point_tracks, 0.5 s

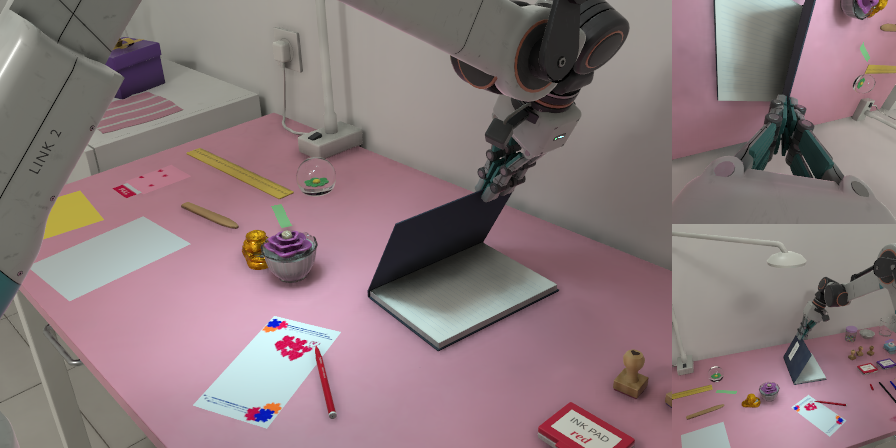R 211 -54 1002, -18 60 78, -51 -74 44, 1. Camera 1351, -8 -87 -48
0: (532.1, 116.3, 0.908)
1: (501.9, 187.2, 0.997)
2: (491.9, 175.5, 1.007)

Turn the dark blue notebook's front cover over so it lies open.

0: (532.2, 116.3, 0.910)
1: (508.7, 195.1, 0.992)
2: (485.5, 167.8, 1.014)
